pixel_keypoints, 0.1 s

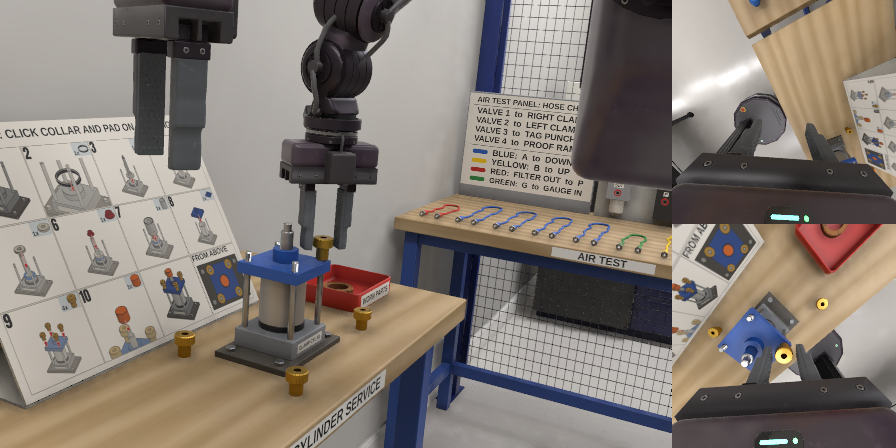R -16 19 908, -8 97 22, 92 -1 38, 34. L -121 -56 521, -8 97 21, -54 -22 81, 62. Base. Camera 358, 8 -97 -21

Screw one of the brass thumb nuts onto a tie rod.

R494378500479521507494521493 L335129500312370500351393500 B500500500
